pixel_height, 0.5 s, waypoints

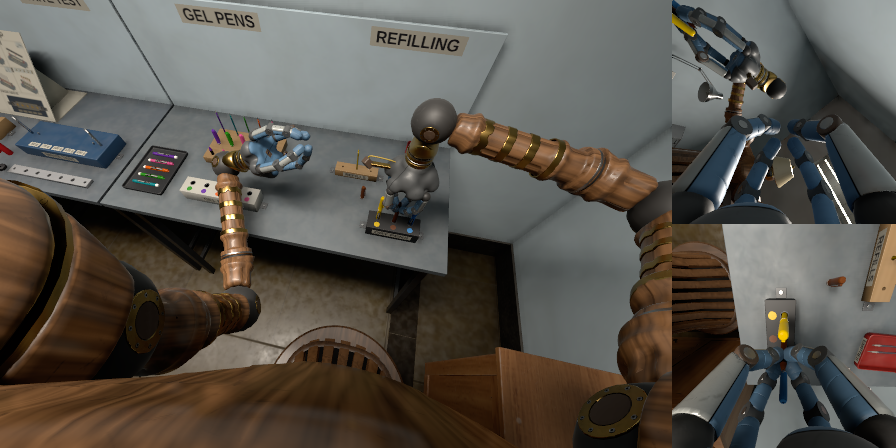R 177 636 412, -2 100 -1, 84 2 54, 6, tips 0 -12 179, 12 0 179, 0 13 179, -14 0 179. L -85 480 489, 85 -50 -19, 22 1 97, 22, tips 0 21 179, 21 0 179, 0 -21 178, -20 0 179. Camera 772, 0 88 48, 100 0 0

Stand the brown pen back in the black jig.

R398206126500500500505t500497500i503500500m500503500r497500500 L300142292t500500500i501499501m500500500r500500500
